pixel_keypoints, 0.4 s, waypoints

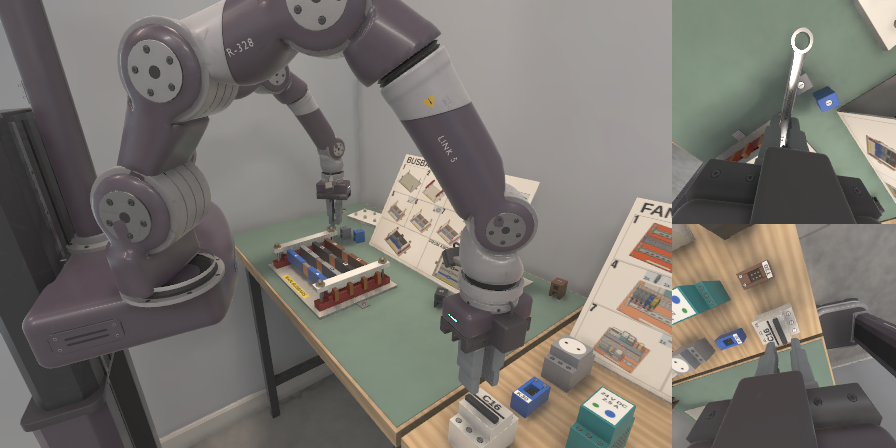R 186 198 475, 6 92 39, -93 19 -31, 21. L -2 -14 1133, 5 92 38, 95 6 -29, 13. Base. Camera 1361, -6 -92 -38

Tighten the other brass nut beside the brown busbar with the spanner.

R650610499653717499628733499 L495435505500490507494490503 B500500500
